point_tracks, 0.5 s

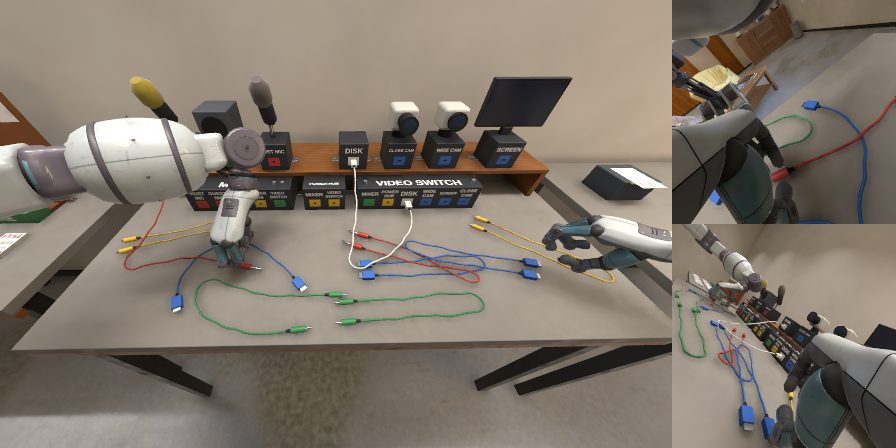R 503 69 520, -40 40 82, -69 -72 2, 9, tips 24 37 133, 26 80 136, 9 54 93. L -235 76 563, 0 70 71, 11 -71 70, 12, tips 24 -35 133, 26 -81 135, 9 -54 93. Base. Head 0 45. Camera 481, 0 -71 -71
0: (628.2, 233.9, 0.421)
1: (556.1, 257.1, 0.520)
2: (547.2, 248.0, 0.520)
3: (0.024, 0.037, 0.133)
4: (0.026, 0.080, 0.136)
5: (0.009, 0.054, 0.093)
10: (224.9, 219.1, 0.478)
11: (244.2, 248.1, 0.574)
12: (239.2, 258.4, 0.552)
13: (0.024, -0.035, 0.133)
14: (0.026, -0.081, 0.135)
15: (0.009, -0.054, 0.093)
base: (0.000, 0.000, 0.000)
head: (0.000, 0.785)

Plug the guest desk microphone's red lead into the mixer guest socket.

0: (628.3, 233.9, 0.421)
1: (556.2, 257.1, 0.519)
2: (547.2, 247.9, 0.520)
4: (0.026, 0.080, 0.135)
10: (223.0, 236.1, 0.488)
11: (242.3, 261.9, 0.585)
12: (237.3, 272.5, 0.562)
13: (0.024, -0.036, 0.133)
15: (0.009, -0.054, 0.092)
